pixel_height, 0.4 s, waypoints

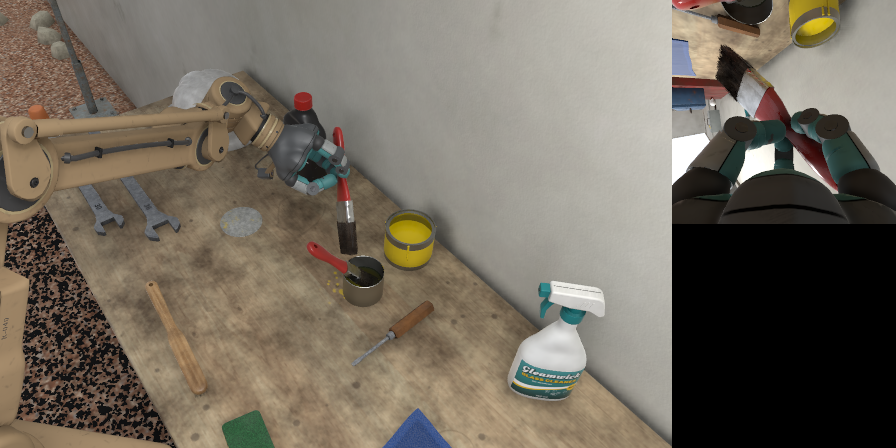R -5 685 788, 82 55 -17, 49 -51 71, 13, tips 0 -10 111, 17 10 118, -18 11 118. Camera 941, 0 72 70, 100 0 0

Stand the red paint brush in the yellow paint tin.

R358165255548519487487t500500500i482489483m518490484
